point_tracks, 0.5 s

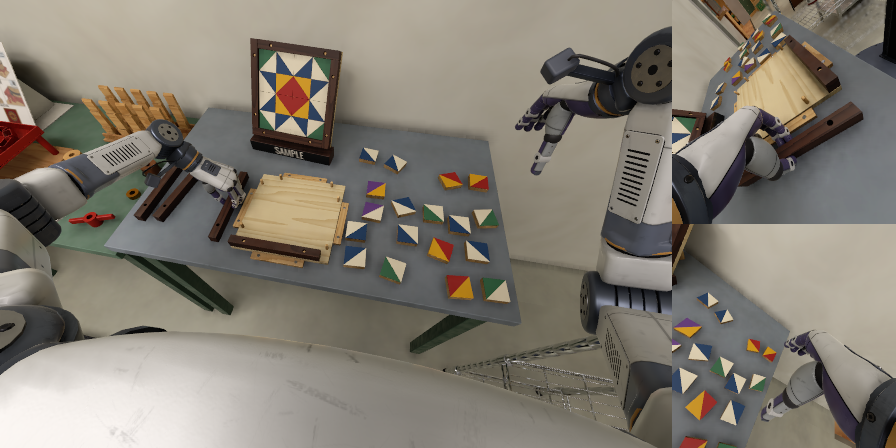R 351 -143 475, 0 54 84, 19 -82 53, 96, tips 15 -12 123, 21 106 124, 4 106 125, -13 107 122, -28 104 102. L -305 -64 758, 0 54 84, -99 -14 9, 19, tips 15 -26 124, 24 -61 125, 7 -61 125, -10 -40 66, -21 -39 59. Base. Head 11 57. Camera 1426, 0 -54 -84
0: (581.7, 76.6, 0.375)
1: (536.5, 166.5, 0.444)
2: (523.2, 123.7, 0.506)
3: (0.015, -0.012, 0.123)
4: (0.021, 0.106, 0.124)
5: (0.004, 0.106, 0.125)
6: (-0.013, 0.107, 0.122)
7: (-0.028, 0.104, 0.102)
10: (212.9, 171.6, 0.657)
11: (222.7, 200.0, 0.760)
12: (235.7, 201.8, 0.757)
13: (0.015, -0.026, 0.124)
14: (0.024, -0.061, 0.125)
15: (0.007, -0.061, 0.125)
16: (-0.010, -0.040, 0.066)
17: (-0.021, -0.039, 0.059)
base: (0.000, 0.000, 0.000)
head: (0.189, 0.997)

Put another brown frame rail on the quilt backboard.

0: (581.8, 76.6, 0.375)
1: (536.5, 166.5, 0.444)
2: (523.2, 123.7, 0.506)
10: (219.0, 157.5, 0.607)
11: (231.6, 190.4, 0.709)
12: (239.6, 191.5, 0.707)
13: (0.016, -0.041, 0.121)
14: (0.022, -0.051, 0.123)
15: (0.006, -0.056, 0.123)
16: (-0.010, -0.040, 0.061)
17: (-0.020, -0.040, 0.055)
